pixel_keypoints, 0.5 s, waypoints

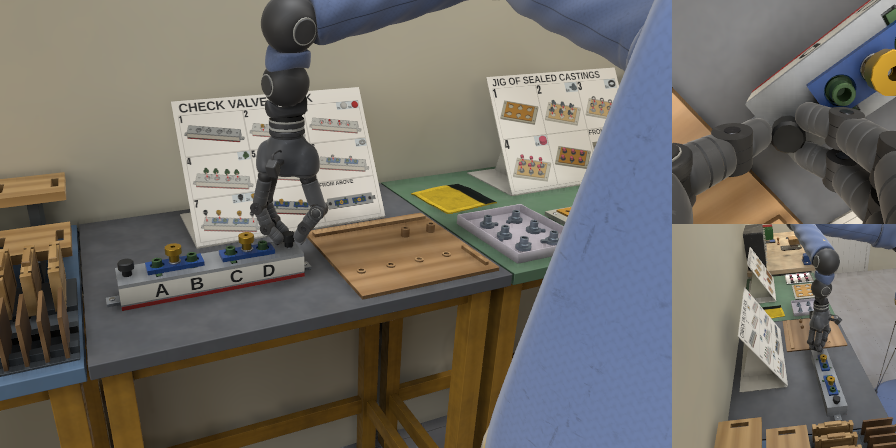R -83 12 1087, 0 92 40, -95 -13 29, 16, tips 0 -20 177, 15 17 178, -15 19 178. Camera 520, 0 -92 -39

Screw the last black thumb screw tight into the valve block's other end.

R451415499463514494443506504t500495500i500504500m500503500
